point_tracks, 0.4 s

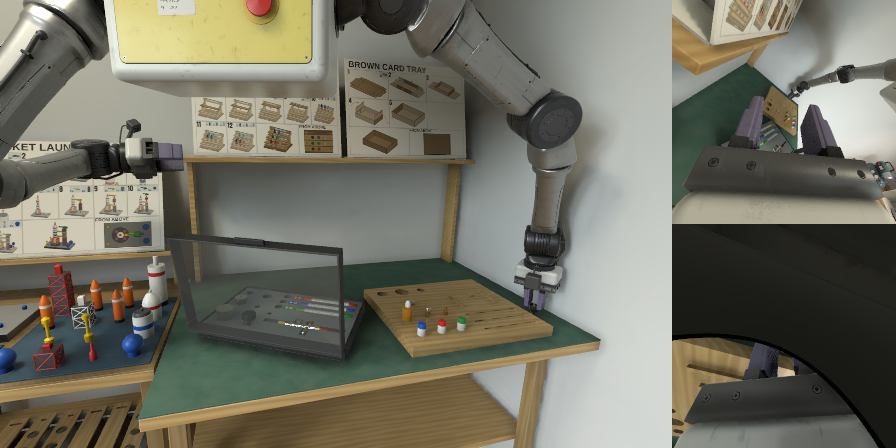R 525 203 899, 9 94 32, 71 17 -69, 19. L -387 -162 833, 91 -7 40, 36 -31 -88, 47. Base. Camera 422, 2 -98 -22
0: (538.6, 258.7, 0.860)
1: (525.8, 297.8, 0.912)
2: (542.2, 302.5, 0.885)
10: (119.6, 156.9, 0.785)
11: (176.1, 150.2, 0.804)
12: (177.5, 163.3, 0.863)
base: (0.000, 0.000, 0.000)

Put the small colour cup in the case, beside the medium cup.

0: (538.5, 245.0, 0.854)
1: (526.4, 285.8, 0.902)
2: (541.1, 289.3, 0.880)
10: (119.7, 156.8, 0.785)
11: (176.1, 150.2, 0.804)
12: (177.5, 163.3, 0.863)
